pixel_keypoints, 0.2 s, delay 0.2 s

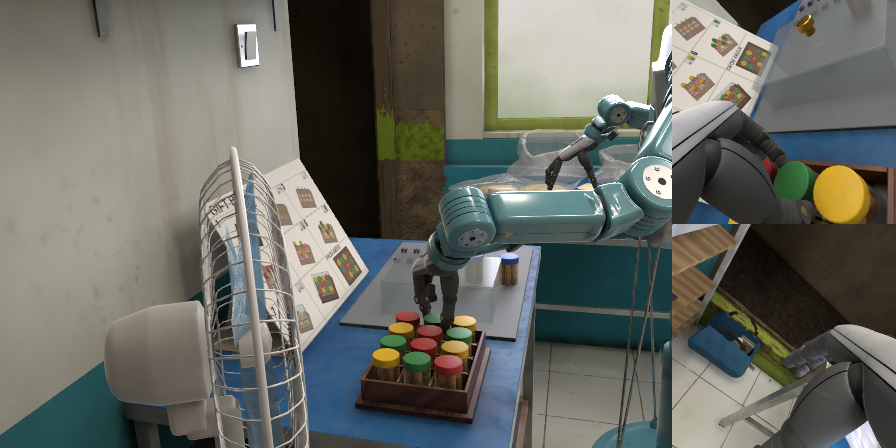R 648 -106 1781, 11 96 25, -90 -1 43, 96, tips 15 -12 123, 21 106 124, 4 106 125. L 160 152 1051, 6 96 28, 43 23 -87, 22, tips 14 -20 124, 15 -70 125, 6 -45 63. Base. Camera 1300, -6 -96 -28

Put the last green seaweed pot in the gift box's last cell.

R733376500 L596533499606646497589630501t500504500i500497500m500500500 B500500500
